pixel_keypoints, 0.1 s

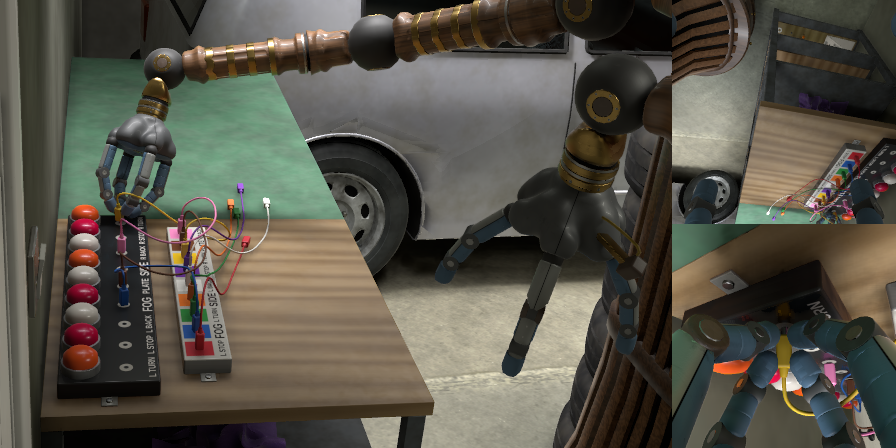R -406 -34 1969, -25 95 -16, 53 0 -85, 17, tips 0 -18 179, 18 0 179, 1 19 179, -19 -1 179. L 231 95 1200, -18 80 57, -36 49 -79, 195, tips 0 110 179, 110 0 179, 0 -110 179, -110 0 179. Base. Camera 885, 10 -90 -42

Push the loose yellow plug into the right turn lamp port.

R305384499287472499291473505t500500500i500500500m489487493r514510493 L728497500 B500500500
